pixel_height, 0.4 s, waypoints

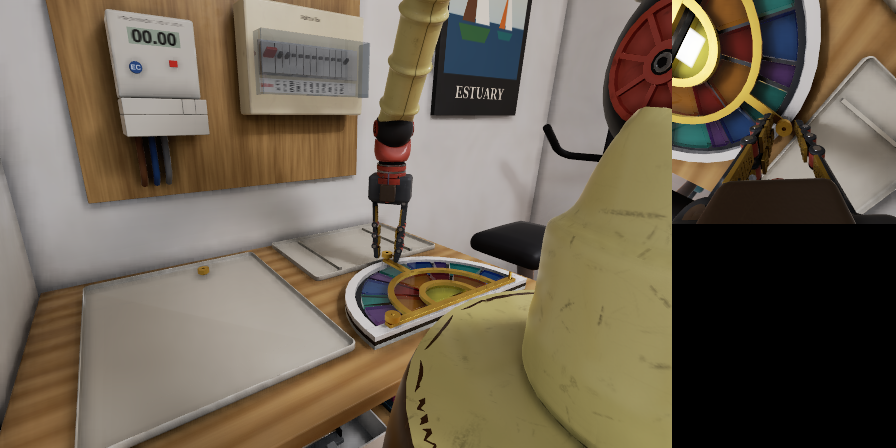R 122 305 777, 0 100 1, -95 0 30, 34. Base. Camera 361, 0 30 96, 100 0 0

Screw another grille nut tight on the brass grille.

R386249056500500500482 B500500500
